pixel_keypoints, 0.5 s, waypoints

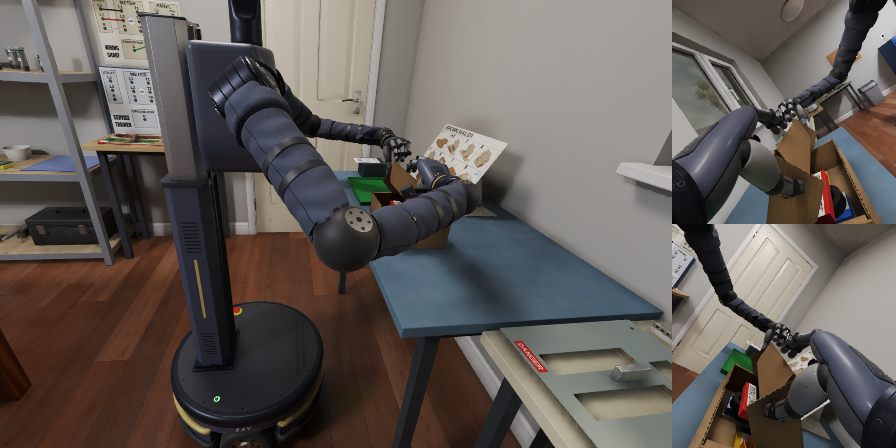R 209 -106 836, -14 25 96, -1 -97 25, 79, tips 13 -1 124, 24 93 125, 7 93 125, -10 41 66, -21 39 60. L 189 -186 995, 3 92 -38, -14 38 91, 79, tips 13 2 124, 24 -93 126, 6 -93 125, -10 -40 66, -21 -39 60. Base. Camera 1182, 6 -90 -44

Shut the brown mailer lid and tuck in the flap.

R583417530571472518575433524t502515501l500500500 L550376486550434495564417513t502484501i500500499m500500500r500500500l500500500 B500500500
